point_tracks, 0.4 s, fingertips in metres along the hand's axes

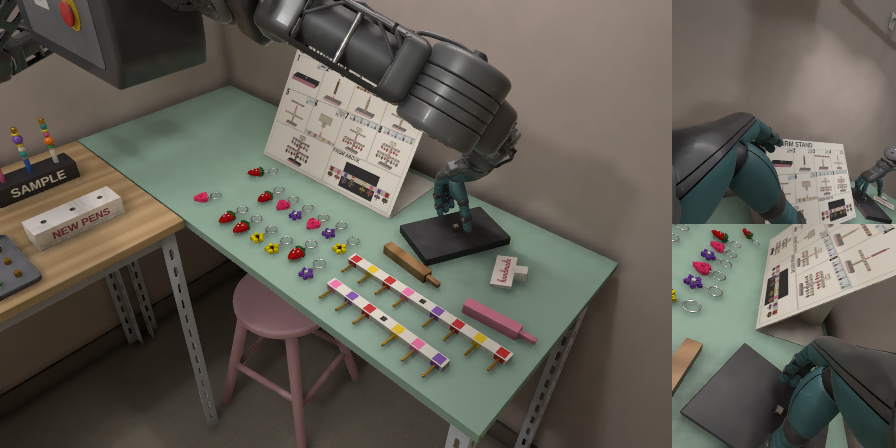R 239 -18 1102, 11 87 48, -38 -41 83, 75, tips 15 -6 124, 21 83 128, 5 86 125, -12 90 123. L -358 -413 1211, 71 70 -6, -69 67 -26, 96, tips 15 12 123, 21 -106 124, 4 -106 125, -13 -107 122. Base. Camera 724, 0 -79 -61
0: (450.7, 160.2, 1.045)
1: (464.6, 223.5, 1.063)
2: (438.8, 205.4, 1.141)
3 thumb: (0.015, -0.006, 0.124)
4 index: (0.021, 0.083, 0.128)
5 middle: (0.005, 0.086, 0.125)
6 ring: (-0.012, 0.090, 0.123)
10: (140.2, 4.6, 1.218)
11: (156.7, 55.9, 1.196)
12: (196.1, 25.7, 1.226)
13 thumb: (0.015, 0.012, 0.123)
14 index: (0.021, -0.106, 0.124)
15 middle: (0.004, -0.106, 0.125)
16 ring: (-0.013, -0.107, 0.122)
base: (0.000, 0.000, 0.000)

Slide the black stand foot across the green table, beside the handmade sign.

0: (481.8, 166.4, 1.007)
1: (494.2, 228.0, 1.056)
2: (462.4, 195.8, 1.129)
3 thumb: (0.015, -0.005, 0.124)
4 index: (0.021, 0.099, 0.125)
5 middle: (0.004, 0.099, 0.125)
6 ring: (-0.013, 0.099, 0.122)
10: (139.9, 4.1, 1.219)
11: (156.3, 55.4, 1.197)
12: (195.7, 25.3, 1.227)
base: (0.000, 0.000, 0.001)
